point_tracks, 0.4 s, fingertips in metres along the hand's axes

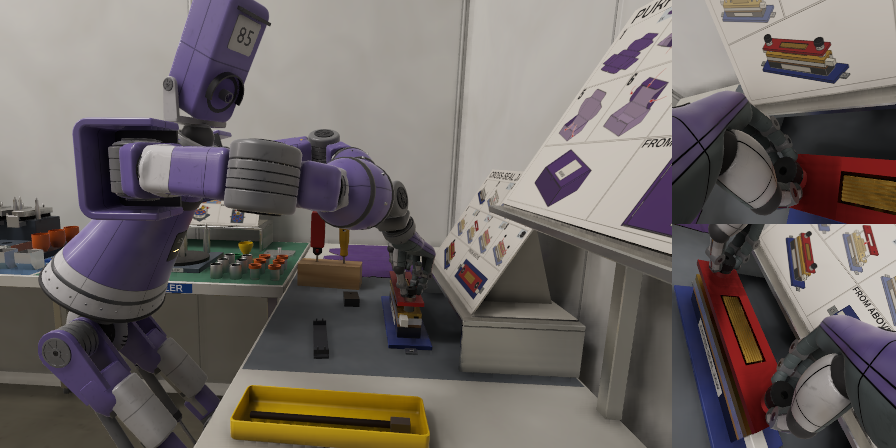R 158 138 854, -2 99 16, 77 -8 63, 20, tips 14 29 124, 24 64 125, 6 64 125, -10 41 59. L 170 107 1051, -2 99 17, -83 7 -55, 20, tips 15 -29 124, 24 -64 125, 6 -65 125, -10 -41 59. Base. Camera 382, 2 -99 -16
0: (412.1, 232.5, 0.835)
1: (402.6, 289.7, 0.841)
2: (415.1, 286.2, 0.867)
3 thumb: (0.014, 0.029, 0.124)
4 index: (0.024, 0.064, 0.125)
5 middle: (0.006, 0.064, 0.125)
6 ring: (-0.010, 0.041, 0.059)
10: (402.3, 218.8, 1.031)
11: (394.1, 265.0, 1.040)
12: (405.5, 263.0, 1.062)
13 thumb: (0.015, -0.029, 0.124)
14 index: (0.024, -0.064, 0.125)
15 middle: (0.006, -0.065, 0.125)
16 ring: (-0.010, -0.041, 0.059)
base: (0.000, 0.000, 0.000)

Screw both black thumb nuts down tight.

0: (411.6, 232.0, 0.836)
1: (402.8, 287.1, 0.856)
2: (414.9, 287.6, 0.854)
3 thumb: (0.018, 0.050, 0.117)
4 index: (0.023, 0.056, 0.122)
5 middle: (0.006, 0.054, 0.121)
6 ring: (-0.010, 0.042, 0.056)
10: (402.1, 218.3, 1.032)
11: (394.9, 263.2, 1.053)
12: (404.7, 263.8, 1.050)
13 thumb: (0.016, -0.048, 0.118)
14 index: (0.023, -0.053, 0.122)
15 middle: (0.006, -0.058, 0.122)
16 ring: (-0.010, -0.042, 0.056)
